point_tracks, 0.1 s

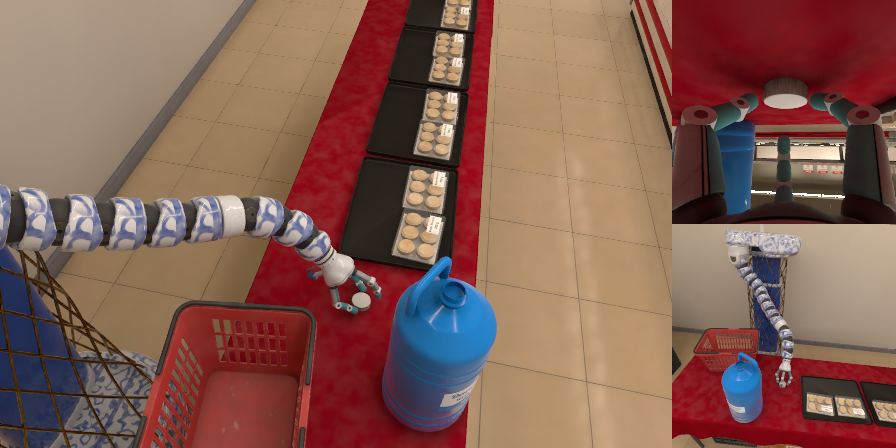R 72 190 1399, 62 68 40, 65 -73 23, 67, tips 0 -41 146, 36 21 147, -36 21 147. Camera 1194, 2 -67 -74
0: (334.3, 266.3, 1.351)
1: (352.1, 308.8, 1.389)
2: (373.3, 283.5, 1.409)
3: (0.000, -0.041, 0.146)
4: (0.036, 0.021, 0.147)
5: (-0.036, 0.021, 0.147)

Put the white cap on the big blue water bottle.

0: (335.6, 268.4, 1.355)
1: (353.3, 310.5, 1.394)
2: (374.3, 285.2, 1.414)
